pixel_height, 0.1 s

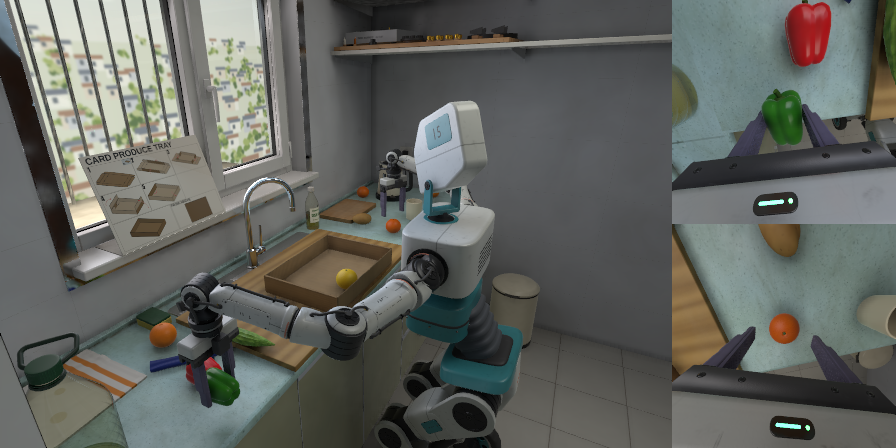R 247 652 1789, 0 100 0, 80 0 60, 104. L -288 682 718, 0 100 0, 51 0 86, 63. Base. Camera 761, -1 37 93, 100 3 0

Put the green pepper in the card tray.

R392210109 L229368104500494500497 B500500500
